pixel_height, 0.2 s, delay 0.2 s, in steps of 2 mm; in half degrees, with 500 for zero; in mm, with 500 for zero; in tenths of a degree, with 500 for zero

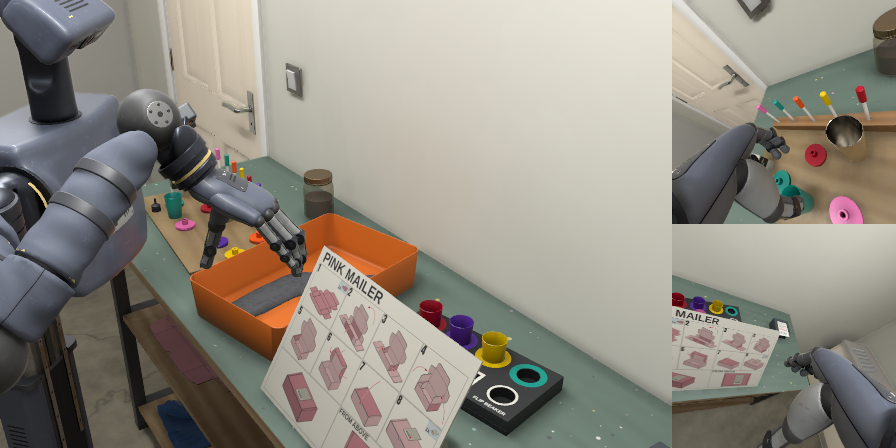R -117 462 833, 0 100 0, 100 0 -1, 96, tips 15 -12 123, 21 106 124, 4 106 125, -13 107 122, -28 104 102. L -419 745 1852, 0 100 0, -38 0 -93, 57, tips 15 -10 125, 24 -83 125, 6 -83 125, -10 -41 66, -21 -39 59. Base. Camera 1783, -1 44 90, 100 2 0

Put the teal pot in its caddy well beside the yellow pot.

R251259661500500500500 L171182498501493501501t500500500i500500500m500500500r500500500l500500500 B500500500
